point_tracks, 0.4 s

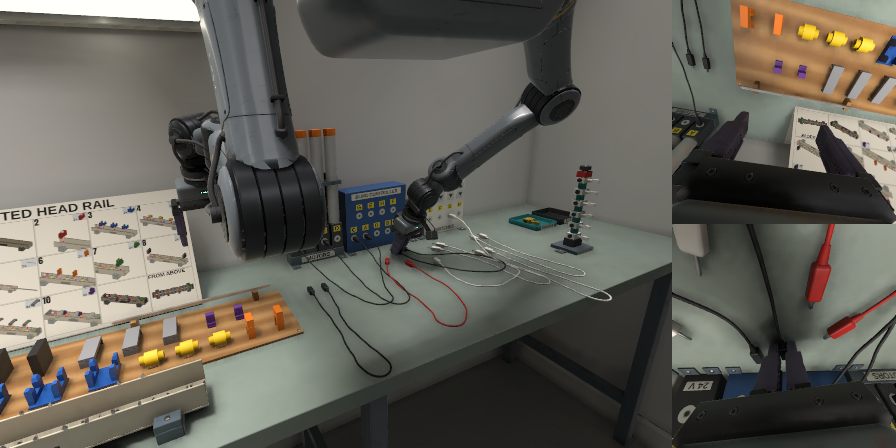R 191 78 1060, -23 77 60, -76 24 -60, 12. L -262 20 714, -5 86 52, -90 18 -39, 94. Base. Camera 428, -5 -95 -31
0: (410.5, 218.0, 0.988)
1: (399.7, 246.5, 1.070)
2: (393.0, 249.3, 1.051)
10: (201.5, 179.8, 0.652)
11: (180.6, 237.7, 0.692)
12: (237.6, 227.5, 0.736)
base: (0.000, 0.000, 0.000)

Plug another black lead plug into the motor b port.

0: (413.3, 205.8, 0.968)
1: (400.8, 236.2, 1.046)
2: (396.6, 237.9, 1.033)
